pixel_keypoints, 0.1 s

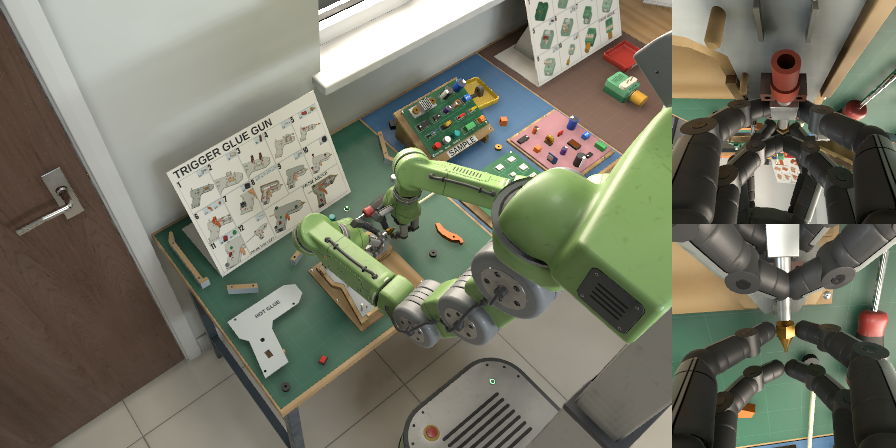R 151 8 1499, -6 50 86, -60 -71 37, 15, tips 18 -14 146, 18 17 146, -18 8 144, -18 -8 144. L 92 37 1467, 56 6 83, -61 -64 46, 13, tips 18 14 145, 18 -15 145, -18 -5 145, -18 4 145. Base. Camera 2009, 0 -58 -81

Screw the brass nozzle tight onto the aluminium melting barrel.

R576485493562514503554493497t500497500i500503500m500503500r500497500 L510521503533519501539527505t500473485i498541473m500538471r500462470 B500500500
